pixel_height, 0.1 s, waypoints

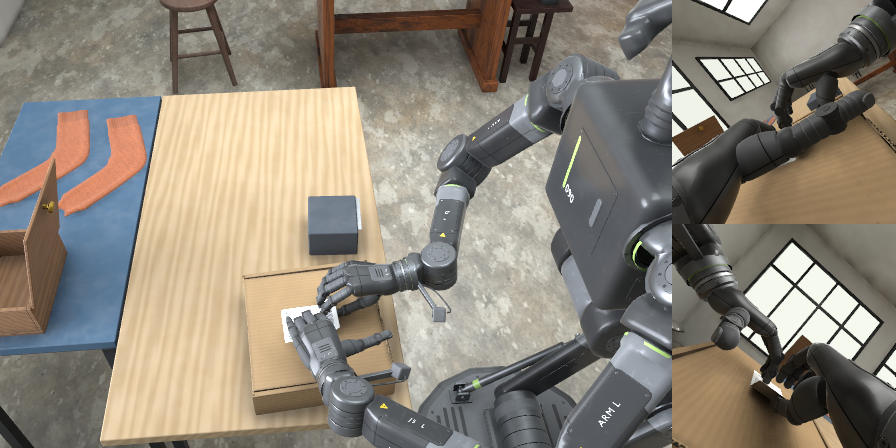R -10 986 706, -71 70 -12, -68 -71 -19, 18, tips 15 29 125, 21 62 125, 4 63 125, -13 63 122, -27 65 109. L -31 1011 653, -17 84 52, 34 54 -77, 44, tips 123 -19 41, 21 -78 125, 4 -78 125, -13 -78 121, -29 -103 103. Base. Camera 1088, 0 73 69, 100 0 0

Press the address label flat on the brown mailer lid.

R330309102500500501499t500500500i500500500m500500499r500499500l500500500 L319342069501501499501t500500500i500500501m500500500r500500500l501498500 B500500500
